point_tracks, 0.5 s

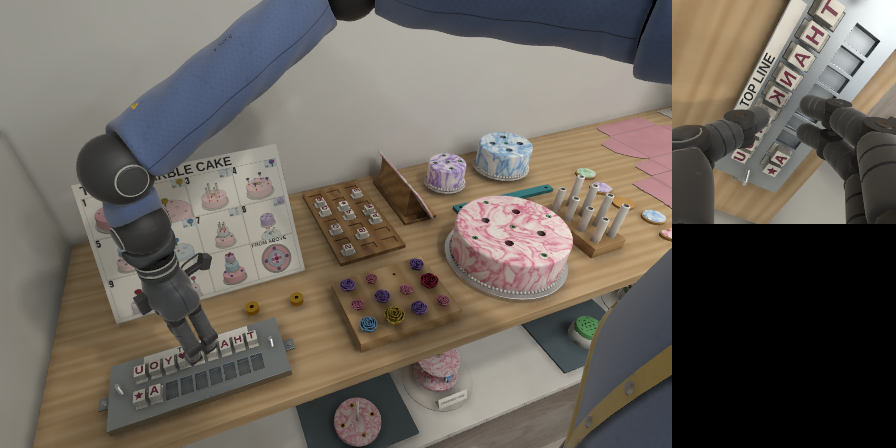R -265 210 747, 3 78 62, 74 40 -54, 27, tips 0 -26 177, 15 24 178, -15 24 178. Camera 1563, -3 -77 -64
0: (169.3, 294.8, 0.672)
1: (181.1, 332.7, 0.760)
2: (195.4, 347.2, 0.734)
3: (0.000, -0.026, 0.177)
4: (0.015, 0.024, 0.178)
5: (-0.015, 0.024, 0.178)

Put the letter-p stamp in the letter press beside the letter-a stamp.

0: (240.0, 247.9, 0.752)
1: (239.3, 292.5, 0.829)
2: (262.8, 291.5, 0.828)
3: (0.000, -0.025, 0.177)
4: (0.015, 0.023, 0.178)
5: (-0.015, 0.023, 0.178)
